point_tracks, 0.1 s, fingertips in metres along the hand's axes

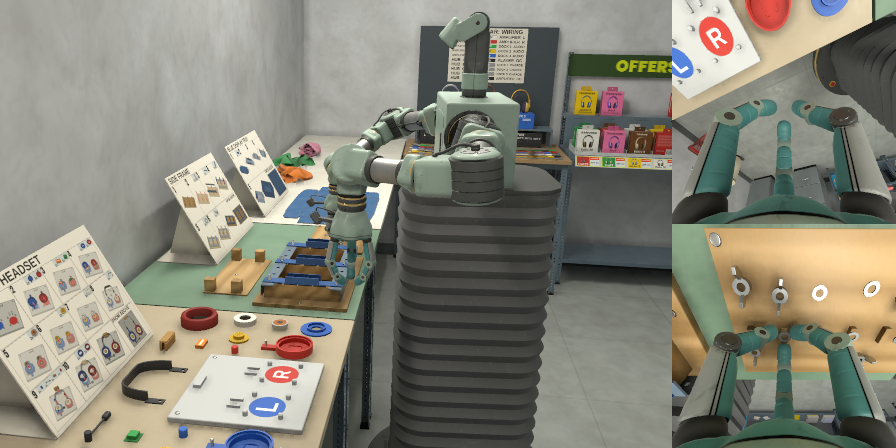R 5 43 2208, -1 96 29, 62 -22 75, 17, tips 0 -17 147, 14 8 146, -14 8 146. L 31 111 1411, -1 96 29, 6 -29 96, 21, tips 0 19 146, 16 -9 147, -16 -9 147. Base. Camera 702, 1 -96 -29
0: (336.7, 200.9, 2.174)
1: (332.9, 237.4, 2.194)
2: (339.8, 234.7, 2.222)
3 thumb: (0.000, -0.017, 0.147)
4 index: (0.014, 0.008, 0.146)
5 middle: (-0.014, 0.008, 0.146)
10: (350.5, 221.2, 1.377)
11: (349.9, 272.2, 1.431)
12: (349.1, 279.2, 1.392)
13 thumb: (0.000, 0.019, 0.146)
14 index: (0.016, -0.009, 0.147)
15 middle: (-0.016, -0.009, 0.147)
base: (0.000, 0.000, 0.000)

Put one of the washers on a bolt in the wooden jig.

0: (336.8, 201.5, 2.174)
1: (332.9, 238.0, 2.194)
2: (339.9, 235.3, 2.223)
5 middle: (-0.014, 0.009, 0.146)
10: (350.4, 221.3, 1.377)
11: (349.8, 272.2, 1.431)
12: (349.1, 279.3, 1.391)
13 thumb: (0.000, 0.019, 0.147)
